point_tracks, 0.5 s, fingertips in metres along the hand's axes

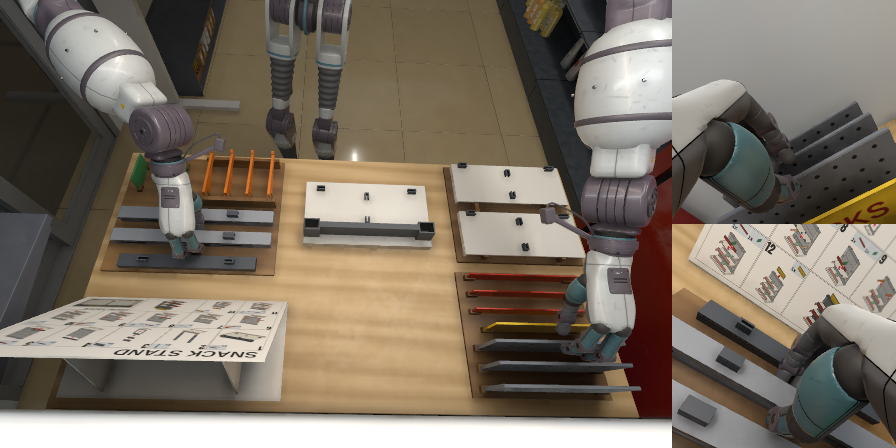R -313 29 814, -5 47 88, -1 88 -47, 27, tips 21 33 154, 30 80 155, 6 80 155. L 416 200 645, -5 72 69, 0 -69 72, 15, tips 22 -40 153, 30 -76 155, 6 -76 154. Base. Camera 1639, 4 -46 -89
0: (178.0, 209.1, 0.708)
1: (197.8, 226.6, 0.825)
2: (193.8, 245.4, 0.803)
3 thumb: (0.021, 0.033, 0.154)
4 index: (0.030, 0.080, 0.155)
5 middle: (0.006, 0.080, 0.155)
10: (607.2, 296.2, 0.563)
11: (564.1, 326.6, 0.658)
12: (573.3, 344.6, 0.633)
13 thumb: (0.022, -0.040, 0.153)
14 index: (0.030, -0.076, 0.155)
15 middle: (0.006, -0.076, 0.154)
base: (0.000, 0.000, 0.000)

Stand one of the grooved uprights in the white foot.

0: (175.8, 204.4, 0.692)
1: (195.0, 226.5, 0.805)
2: (192.6, 238.1, 0.792)
3 thumb: (0.024, 0.065, 0.143)
4 index: (0.029, 0.062, 0.148)
5 middle: (0.007, 0.071, 0.151)
10: (607.3, 296.5, 0.562)
11: (564.2, 327.0, 0.657)
12: (573.3, 344.8, 0.632)
13 thumb: (0.022, -0.041, 0.153)
